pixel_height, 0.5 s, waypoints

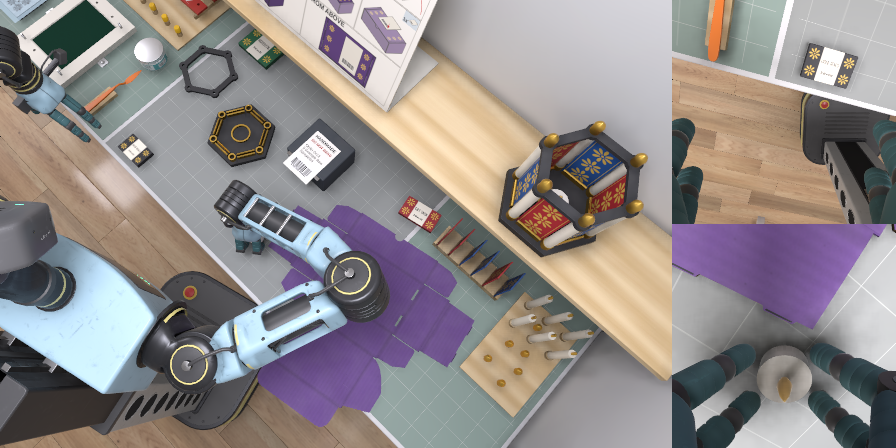R -186 1129 304, 0 100 0, -12 0 -99, 34, tips 19 -26 131, 19 25 131, -19 25 131, -19 -25 131. L -573 964 517, 0 100 0, 87 0 -50, 112, tips 19 66 131, 19 -66 131, -19 -66 131, -19 66 131. Base. Camera 1154, 0 96 28, 100 0 0

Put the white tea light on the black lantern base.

R254233020500500500493t500504501i500497500m500497500r500503500 L064115190500500500500 B500500500
